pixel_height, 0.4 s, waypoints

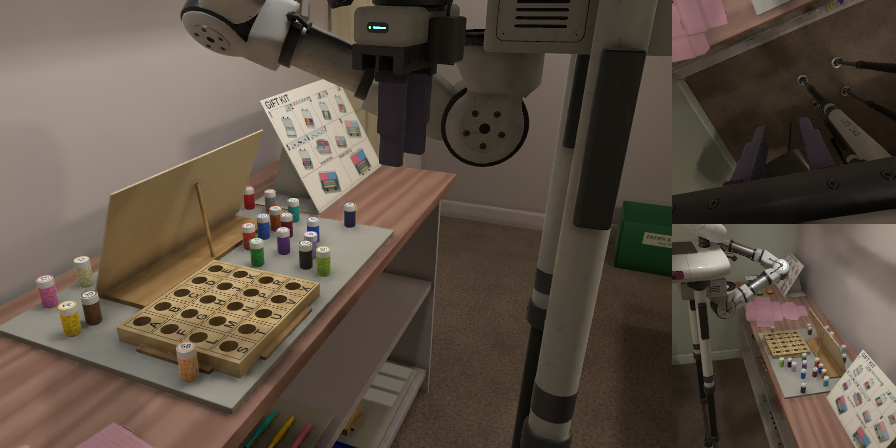R 60 142 510, -2 100 0, 54 1 84, 36. Base. Camera 525, 0 39 92, 100 1 0

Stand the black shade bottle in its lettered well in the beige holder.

R325142353502522501500
